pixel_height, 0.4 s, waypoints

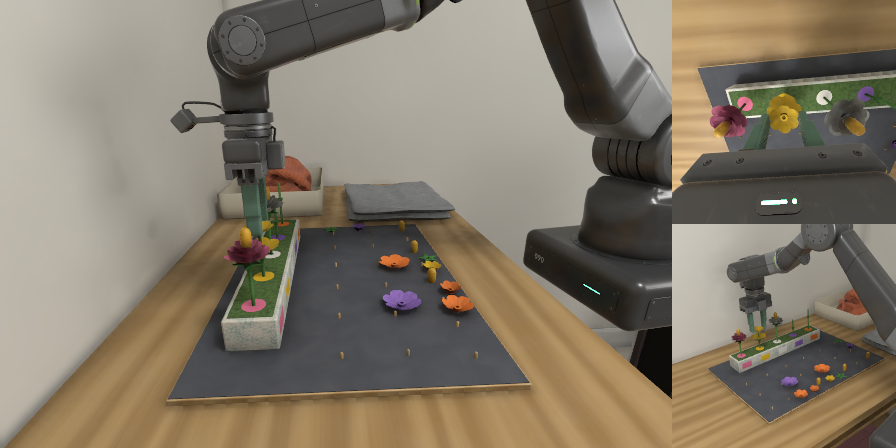R -119 164 498, 0 100 0, -3 0 100, 41. Camera 309, -1 33 95, 100 3 0

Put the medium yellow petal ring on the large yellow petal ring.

R257224140500500500499
